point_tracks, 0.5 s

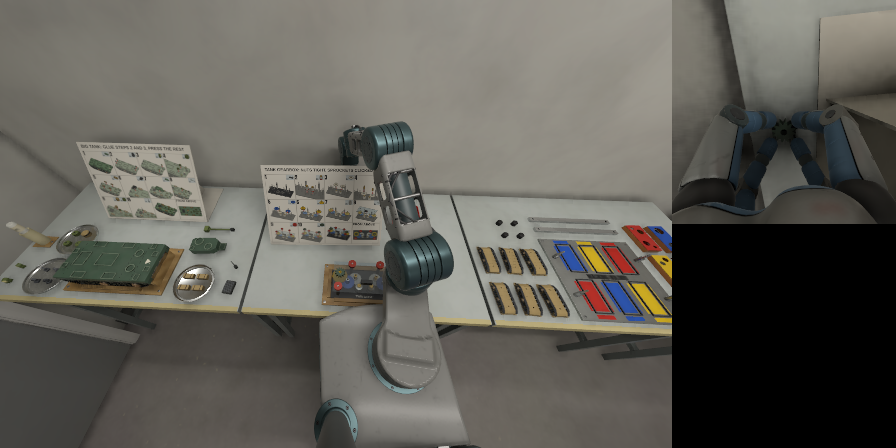R 49 -121 990, 0 58 82, -77 52 -37, 34, tips 0 -27 157, 27 0 157, 0 26 157, -26 0 157. Base. Camera 755, 0 -58 -82
0: (347.2, 175.3, 0.892)
1: (350.6, 192.8, 1.000)
2: (341.3, 198.6, 0.980)
3: (0.000, -0.027, 0.157)
4: (0.027, 0.000, 0.157)
5: (0.000, 0.026, 0.157)
6: (-0.026, 0.000, 0.157)
base: (0.000, 0.000, 0.000)

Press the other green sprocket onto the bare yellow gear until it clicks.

0: (347.2, 175.7, 0.895)
1: (348.3, 194.6, 0.997)
2: (343.6, 197.5, 0.987)
3: (0.000, -0.015, 0.154)
4: (0.012, 0.000, 0.153)
5: (0.000, 0.011, 0.153)
6: (-0.012, 0.000, 0.153)
